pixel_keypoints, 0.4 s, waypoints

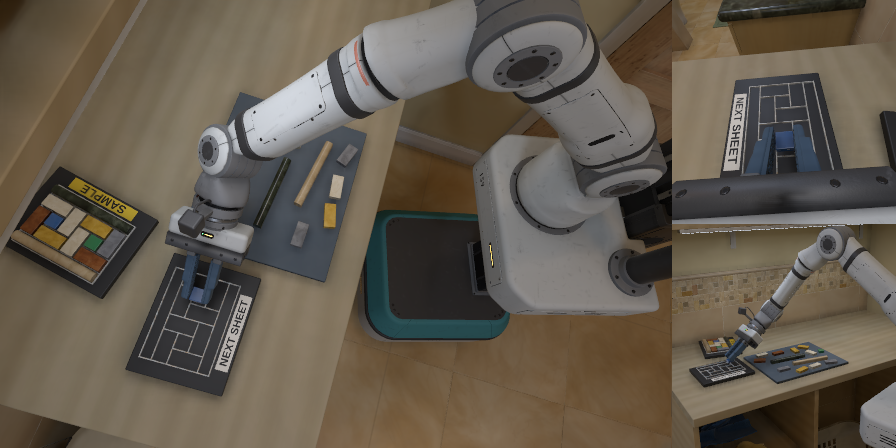R -211 103 652, -31 90 32, -95 -30 -7, 20. Camera 733, 16 -31 -94

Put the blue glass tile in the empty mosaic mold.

R380502527374609525352599526
